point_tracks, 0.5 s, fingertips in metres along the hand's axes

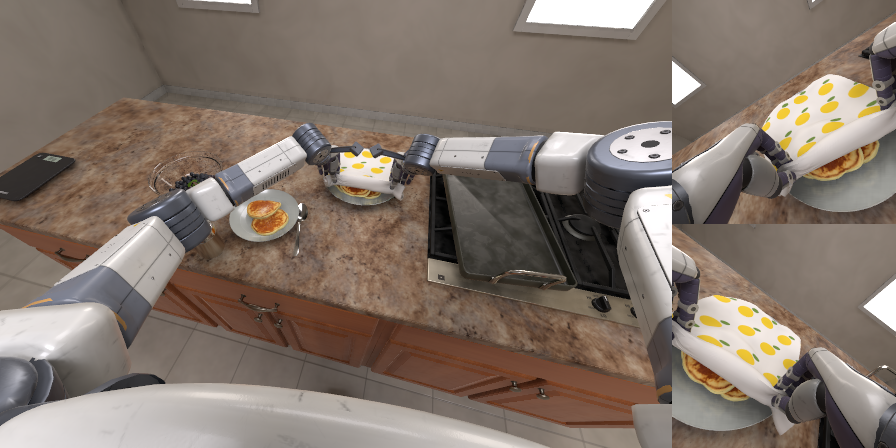R 174 -125 774, -10 57 82, 16 -80 58, 0, tips 16 36 125, 22 51 126, 2 50 125, -12 47 122, -28 49 110. L -3 -149 793, 11 59 80, -16 80 -57, 3, tips 16 -36 125, 21 -54 127, 5 -54 126, -12 -47 121, -28 -49 109. Base. Head 9 52. Camera 1507, 0 -62 -78
0: (405.2, 150.0, 0.675)
1: (392.3, 184.1, 0.768)
2: (392.5, 179.4, 0.779)
3 thumb: (0.016, 0.036, 0.125)
4 index: (0.022, 0.051, 0.126)
5 middle: (0.002, 0.050, 0.125)
6 ring: (-0.012, 0.047, 0.122)
7 little: (-0.028, 0.049, 0.110)
10: (328.9, 142.5, 0.697)
11: (333.3, 177.7, 0.786)
12: (334.6, 172.4, 0.799)
13 thumb: (0.016, -0.036, 0.125)
14 index: (0.021, -0.054, 0.127)
15 middle: (0.005, -0.054, 0.126)
16 ring: (-0.012, -0.047, 0.121)
17 little: (-0.028, -0.049, 0.109)
base: (0.000, 0.000, 0.000)
head: (0.149, 0.900)

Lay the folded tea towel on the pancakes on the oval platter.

0: (405.2, 150.0, 0.675)
1: (392.0, 190.8, 0.752)
2: (392.8, 173.1, 0.795)
3 thumb: (0.015, 0.010, 0.124)
4 index: (0.021, 0.082, 0.125)
5 middle: (0.004, 0.080, 0.125)
6 ring: (-0.012, 0.080, 0.123)
7 little: (-0.028, 0.083, 0.109)
10: (328.9, 142.5, 0.697)
11: (331.9, 183.8, 0.771)
12: (335.9, 166.9, 0.814)
13 thumb: (0.015, -0.009, 0.124)
14 index: (0.021, -0.081, 0.125)
15 middle: (0.004, -0.080, 0.125)
16 ring: (-0.013, -0.082, 0.122)
17 little: (-0.028, -0.083, 0.110)
